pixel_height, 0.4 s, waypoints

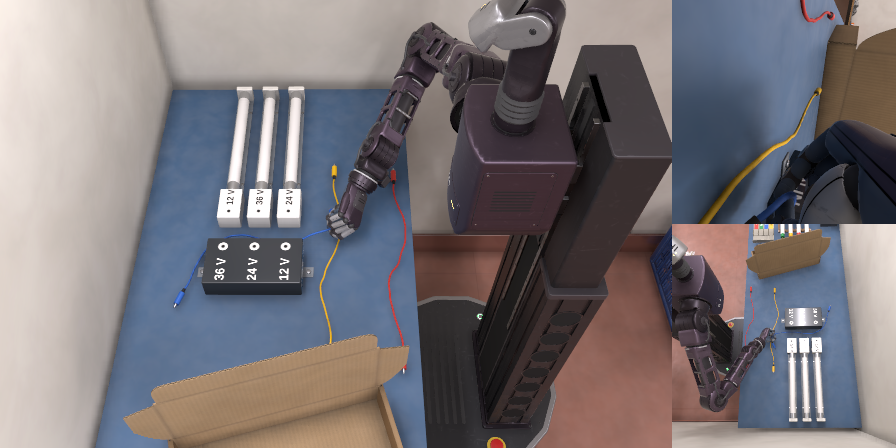R -35 1188 836, -78 61 -13, 17 0 -99, 0, tips 12 34 90, 16 41 92, 6 38 52, -9 36 47, -19 35 43. Base. Camera 1211, -1 81 58, 100 1 0

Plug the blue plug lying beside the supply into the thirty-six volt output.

R322230017500500500512t502486501i498517501m500499509r500498505l501498505
